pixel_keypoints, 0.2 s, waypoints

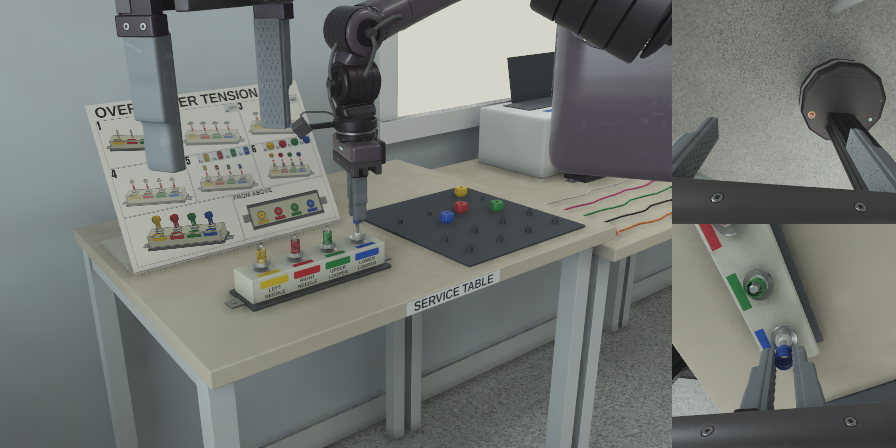R 35 -22 1102, 3 94 34, -28 -32 90, 14. L -69 -61 427, 3 94 34, 43 -32 84, 110. Base. Camera 1308, -3 -94 -34

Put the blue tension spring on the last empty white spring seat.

R519376502523486507518481496 L372097500442328500324391500 B500500500
